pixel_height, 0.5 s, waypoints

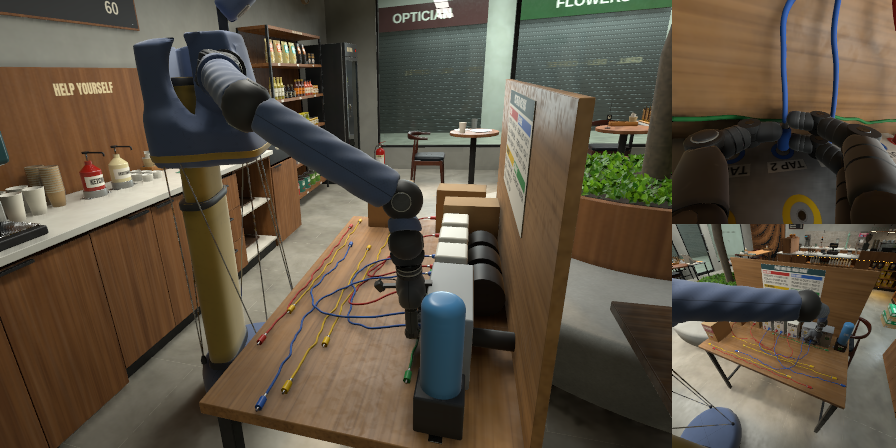R 170 604 885, 13 97 20, 24 -23 94, 5, tips 0 -14 157, 15 12 160, -15 16 161. Base. Camera 637, -2 34 94, 100 5 0

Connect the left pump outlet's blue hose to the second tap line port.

R421327035500500500495t500517489i500484491m500482490 B500500500
